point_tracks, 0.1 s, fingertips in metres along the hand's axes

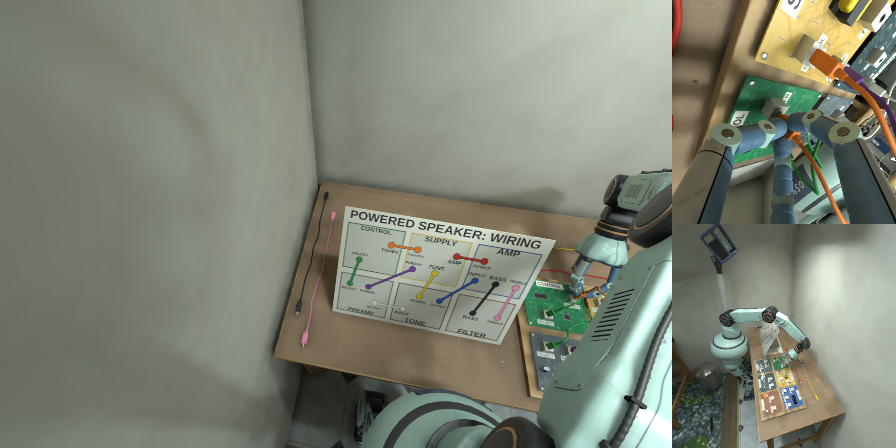R 611 166 711, -16 93 34, -16 31 -94, 4, tips 0 -6 144, 11 5 146, -11 4 146. Base. Camera 754, 0 -54 -84
0: (602.4, 246.2, 0.671)
1: (576.6, 287.0, 0.723)
2: (582.9, 292.2, 0.700)
3 thumb: (0.000, -0.006, 0.144)
4 index: (0.011, 0.005, 0.146)
5 middle: (-0.011, 0.004, 0.146)
base: (0.000, 0.000, 0.000)

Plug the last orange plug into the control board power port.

0: (601.7, 247.2, 0.673)
1: (574.8, 286.9, 0.729)
2: (583.3, 293.9, 0.698)
3 thumb: (0.000, 0.000, 0.141)
4 index: (-0.022, -0.005, 0.121)
5 middle: (0.022, -0.005, 0.121)
